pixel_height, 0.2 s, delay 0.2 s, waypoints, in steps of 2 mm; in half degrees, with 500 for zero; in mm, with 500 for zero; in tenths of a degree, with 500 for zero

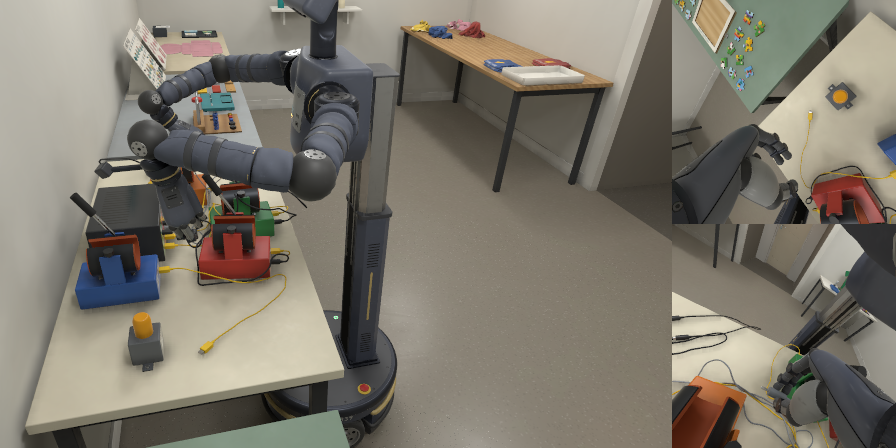R -450 699 1564, 0 99 11, 100 -1 9, 6, tips 13 35 124, 23 55 126, 7 57 125, -11 42 56, -22 42 51. L -303 579 935, 6 74 67, -34 -61 71, 29, tips 15 -25 124, 23 -68 126, 6 -69 125, -10 -40 66, -22 -39 59. Base. Camera 1711, 2 52 85, 100 -4 0

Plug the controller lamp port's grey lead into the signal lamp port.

R193151511500500500494t503521492i498489495m498491496r500500500l501499501 L186222566500500500501t499501500i500499500m500500500r500500500l501500499 B500500500
